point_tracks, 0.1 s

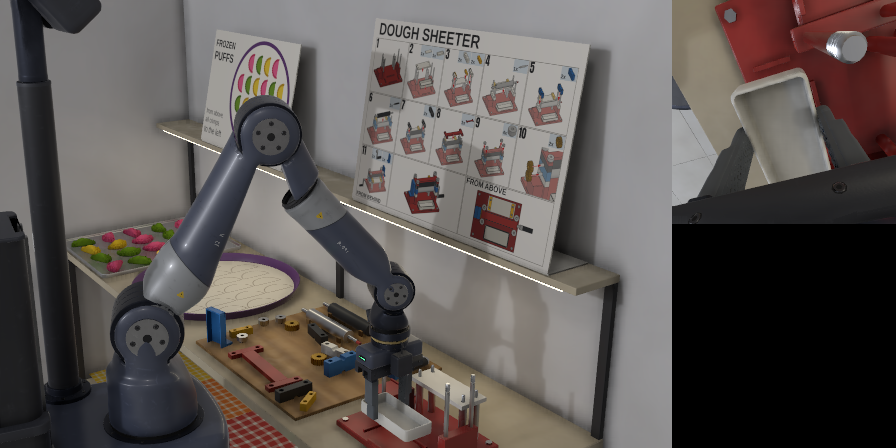R 91 316 1595, 0 95 31, 83 -17 53, 57. Base. Camera 1669, 0 -95 -31
0: (388.6, 341.9, 1.559)
1: (369.3, 411.1, 1.575)
2: (404.7, 398.9, 1.616)
base: (0.000, 0.000, 0.000)

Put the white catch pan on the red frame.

0: (389.6, 346.2, 1.561)
1: (373.0, 414.7, 1.579)
2: (403.9, 403.5, 1.616)
